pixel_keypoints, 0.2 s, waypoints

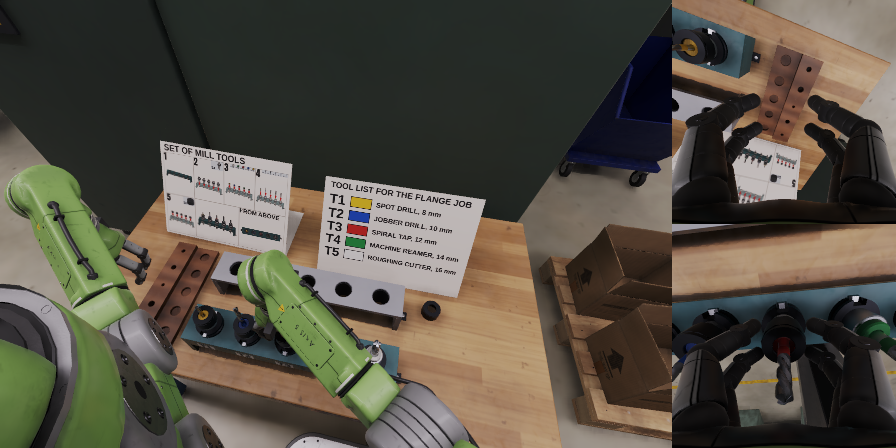R -112 244 733, 0 62 78, 96 21 -17, 48, tips 18 -32 147, 18 32 146, -18 32 147, -18 -33 147. L -461 108 712, 0 62 78, -100 6 -5, 50, tips 18 33 147, 18 -33 146, -18 -33 147, -18 33 147. Base. Camera 883, 0 -62 -79

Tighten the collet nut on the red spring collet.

R442627499436665485463656512t500500500i500501500m500500500r500500500 L257525500272574500308570500i500499500m500500500r500500500 B500500500
